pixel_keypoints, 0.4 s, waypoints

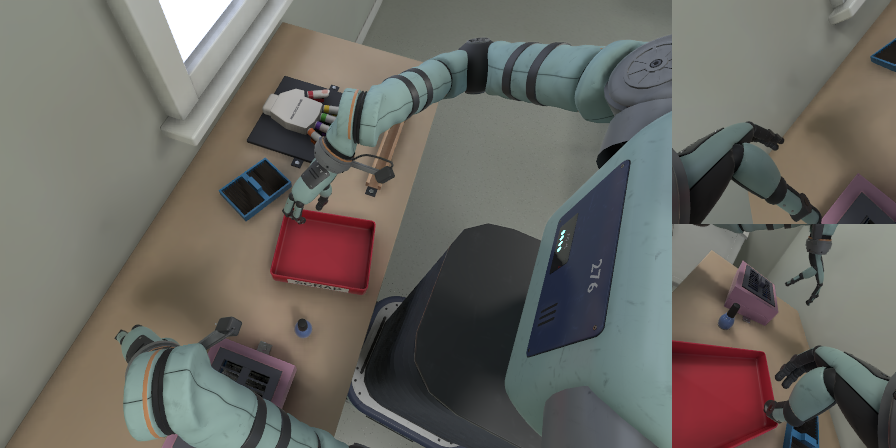R -47 -24 661, -5 43 90, -83 48 -28, 26, tips 13 21 104, 20 60 105, 5 60 105. L -243 183 525, -4 43 90, 90 42 -16, 81, tips 13 10 103, 18 -89 104, 3 -90 105. Base. Camera 1513, 5 -43 -90

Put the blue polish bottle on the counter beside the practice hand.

R464579370481601392452621393t500498500i500500500m500500501 L291670499360713499303664500 B500500500
